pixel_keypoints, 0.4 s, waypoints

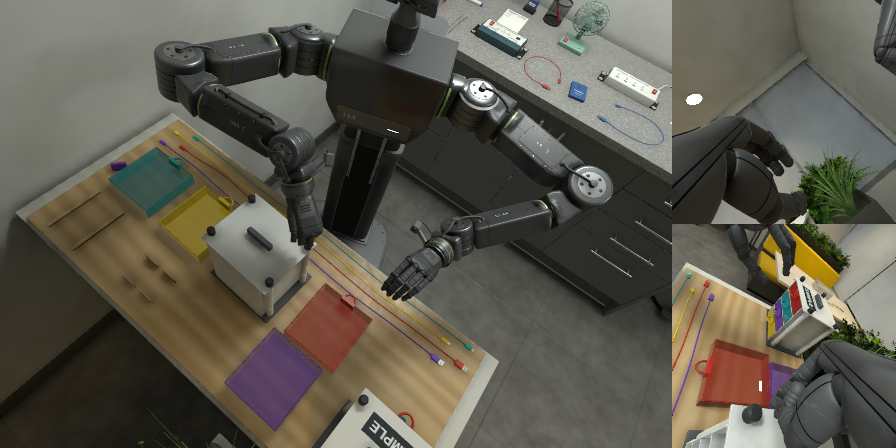R -58 28 853, -14 51 85, 37 82 -43, 0, tips 18 37 68, 14 40 105, 5 36 62, -8 34 55, -19 33 51. L 105 126 797, -71 70 6, 25 17 95, 26, tips 13 -20 104, 17 -59 105, 3 -58 105, -10 -59 102, -23 -61 92. Base. Camera 1010, 14 -50 -85

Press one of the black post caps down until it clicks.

R476478518470517516473529516t501500500i500501500m501500501r500500500l500500500 L596530500553594503549593496t500500500l500500500 B500500500
